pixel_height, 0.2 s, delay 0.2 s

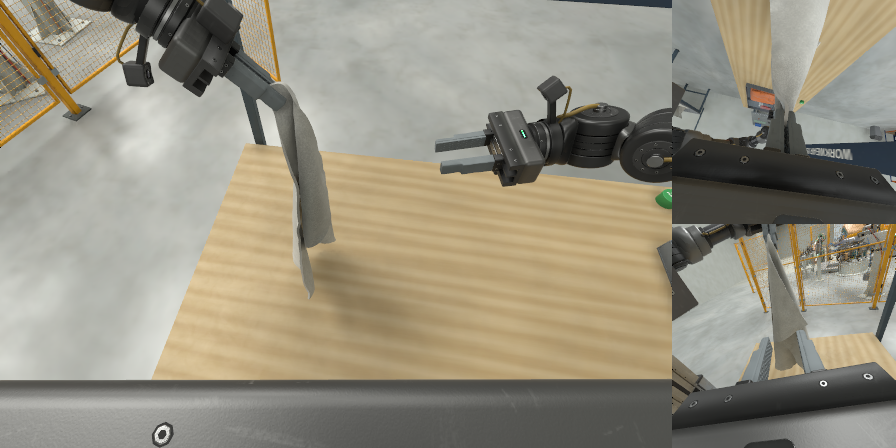R 170 377 360, -99 17 -3, -3 0 100, 35. L -77 268 358, 70 71 -5, 7 0 100, 3. Base. Head 0 58. Camera 819, 0 85 53, 100 0 0

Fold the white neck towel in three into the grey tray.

R436161433500496502500 L272098551500515500497 B500500500
